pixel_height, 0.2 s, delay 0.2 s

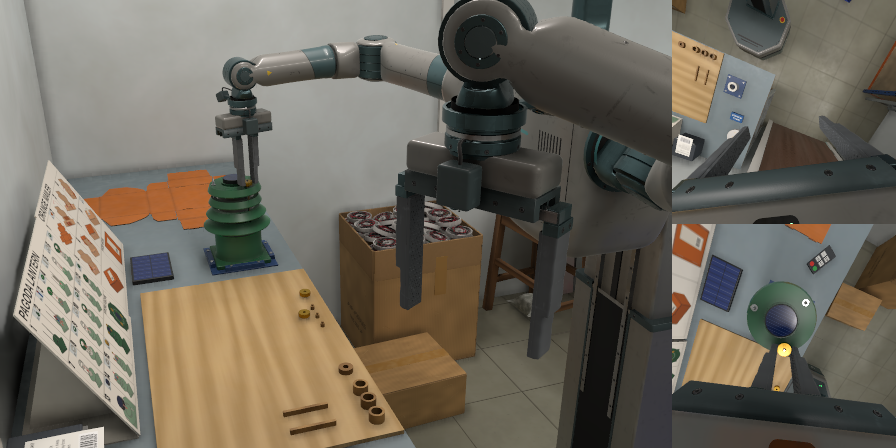R -228 539 1633, 0 100 0, 83 0 55, 24. L 121 331 577, 0 100 0, 75 0 -66, 128. Base. Camera 770, -1 38 93, 100 2 0

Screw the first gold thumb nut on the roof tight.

R246178230500578500476 L470316438500500500500 B500500500
